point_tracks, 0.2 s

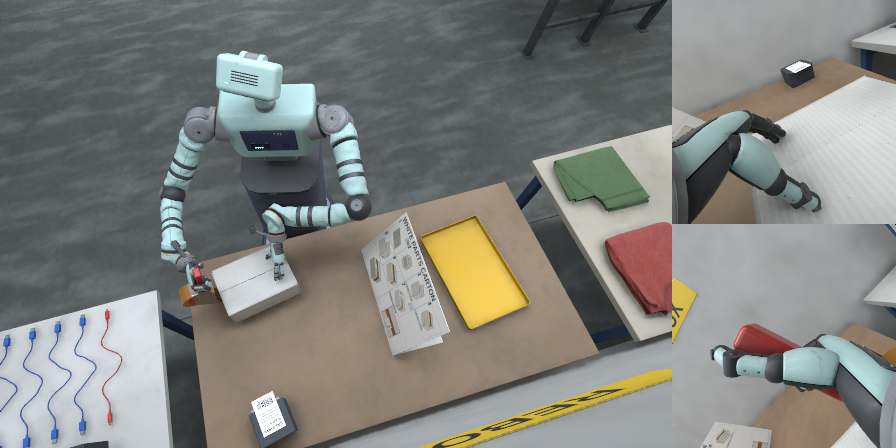R -377 180 1225, 98 3 -19, -9 94 -31, 12, tips 78 7 80, 16 30 61, 5 33 58. L -232 158 1428, -33 60 73, -45 -78 44, 78, tips 14 6 104, 18 -84 105, 4 -84 105. Base. Camera 1480, -2 -43 -90
0: (179.6, 278.3, 1.248)
1: (215.4, 275.5, 1.230)
2: (213.4, 285.7, 1.220)
3: (0.078, 0.007, 0.080)
4: (0.016, 0.030, 0.061)
5: (0.005, 0.033, 0.058)
10: (278.6, 248.3, 1.340)
11: (266.4, 255.5, 1.450)
12: (276.5, 277.7, 1.407)
13: (0.014, 0.006, 0.104)
14: (0.018, -0.084, 0.105)
15: (0.004, -0.084, 0.105)
base: (0.000, 0.000, 0.000)

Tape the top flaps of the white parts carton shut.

0: (185.8, 273.2, 1.236)
1: (222.9, 271.8, 1.225)
2: (220.9, 281.2, 1.215)
3: (0.080, 0.011, 0.079)
4: (0.016, 0.031, 0.057)
5: (0.008, 0.035, 0.052)
10: (279.1, 249.1, 1.346)
11: (266.9, 255.9, 1.455)
12: (276.9, 278.0, 1.414)
13: (0.009, 0.006, 0.104)
15: (0.002, -0.083, 0.106)
base: (0.000, 0.000, 0.001)
